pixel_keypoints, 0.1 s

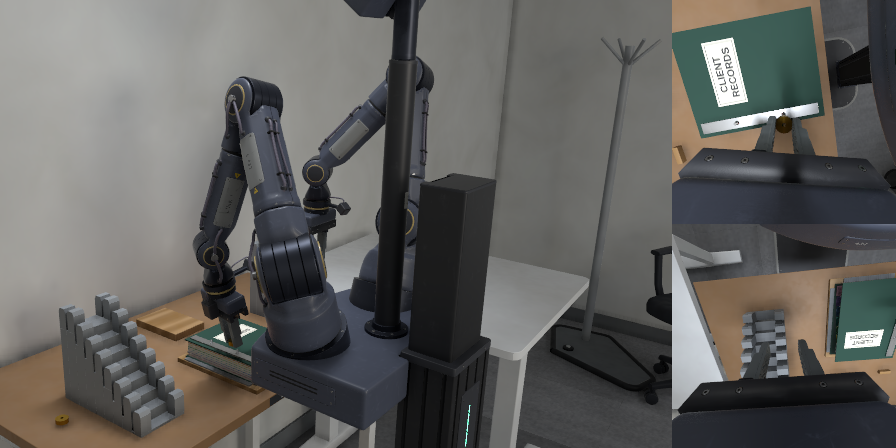R -53 84 1681, -4 96 27, -57 20 -80, 40. L -227 253 1461, 14 90 41, 65 23 -73, 22. Base. Camera 746, 4 -96 -27

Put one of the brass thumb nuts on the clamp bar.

R480480500 L388603504402674510397669499 B500500500
